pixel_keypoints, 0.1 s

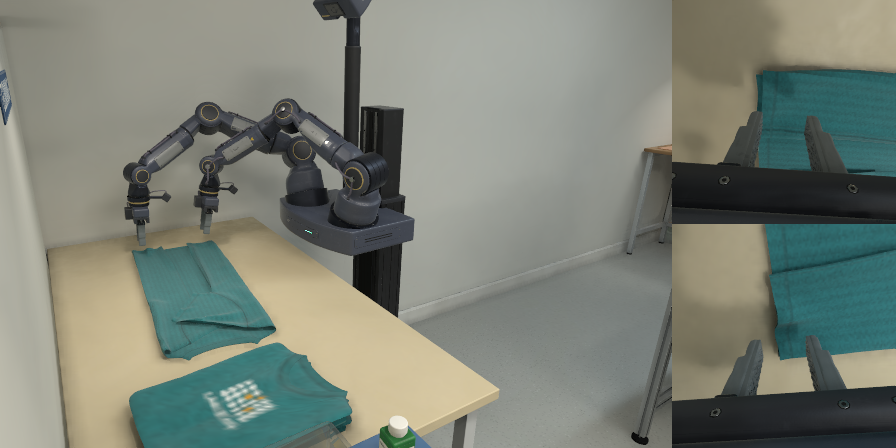R -651 53 1599, -6 95 30, 46 29 -84, 40. L -457 15 1665, -17 96 23, 46 28 -84, 39. Base. Camera 625, 1 -95 -32

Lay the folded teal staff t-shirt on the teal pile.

R304474502305521502307529502 L373461508371514509367506508 B500500500
